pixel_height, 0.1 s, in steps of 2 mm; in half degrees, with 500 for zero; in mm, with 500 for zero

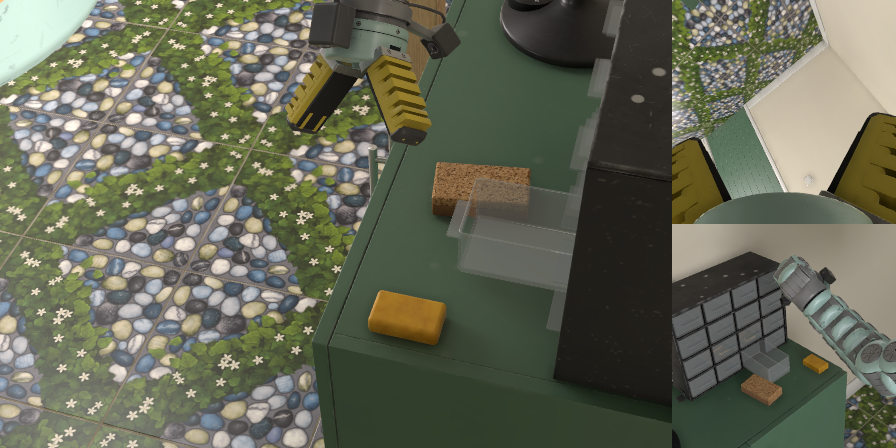R -22 605 677, -20 69 -69, 72 -37 -58, 87. Camera 1672, -4 73 69, 100 6 0

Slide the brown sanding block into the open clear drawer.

R369139527500502482500
